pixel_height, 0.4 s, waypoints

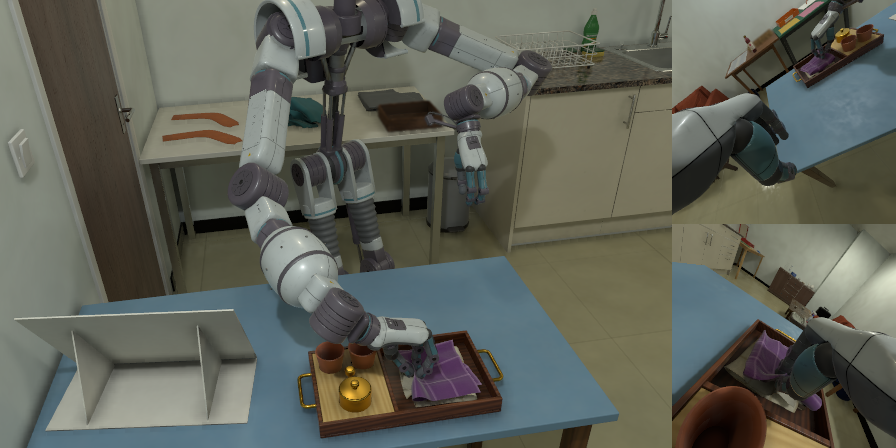R 134 890 922, 25 97 5, 96 -26 14, 0, tips 21 41 153, 29 60 154, 5 62 154. L 333 740 1427, 0 100 0, -21 0 98, 46, tips 21 -25 153, 30 -91 155, 6 -91 154. Base. Camera 944, -2 50 87, 100 4 0

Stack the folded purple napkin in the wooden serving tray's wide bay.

R415365053500500501500t502520494i500491496m501494497 L467193204500500500499t500500500m500500500 B500500500
